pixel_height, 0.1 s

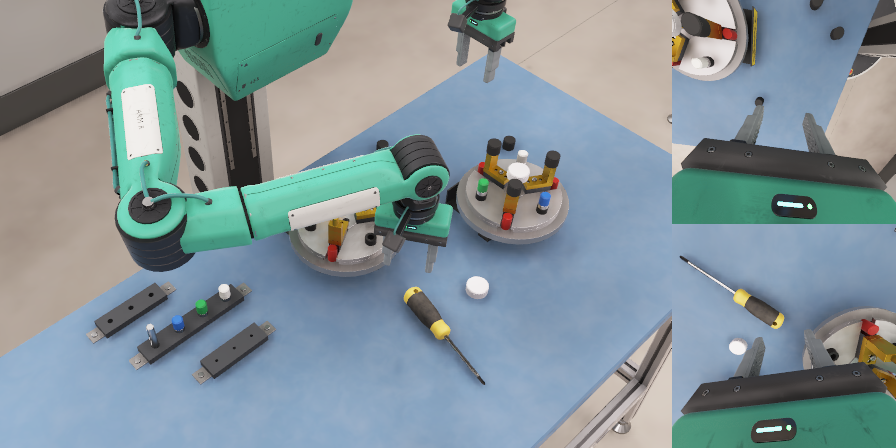R 112 1006 817, -1 100 0, -97 -1 23, 56. L 252 918 1201, 0 100 0, -66 0 75, 56. Base. Camera 1116, 0 75 66, 100 0 0

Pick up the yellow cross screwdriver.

R421279086499457499500 L474066198 B500500500
